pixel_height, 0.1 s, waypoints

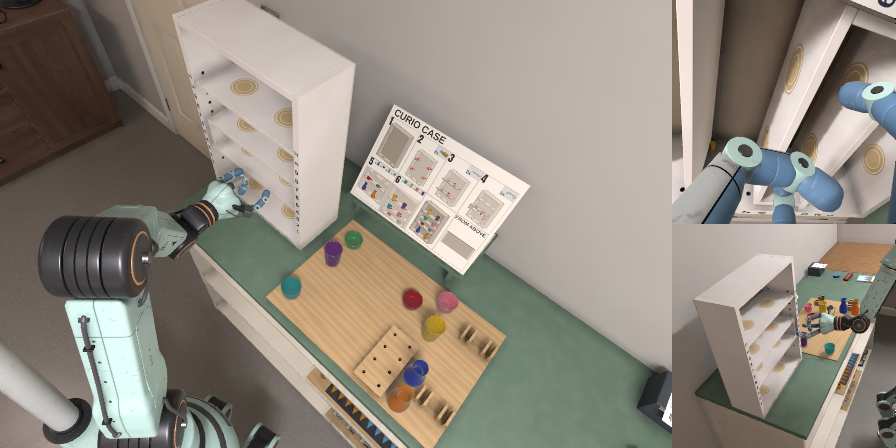R -158 755 663, 55 13 82, -26 97 2, 70, tips 0 28 101, 44 25 147, -44 25 146. Base. Camera 1071, 5 82 57, 100 -7 0

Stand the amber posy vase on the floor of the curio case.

R267191316494514530499t500500500i500500500m501500500 B500500500
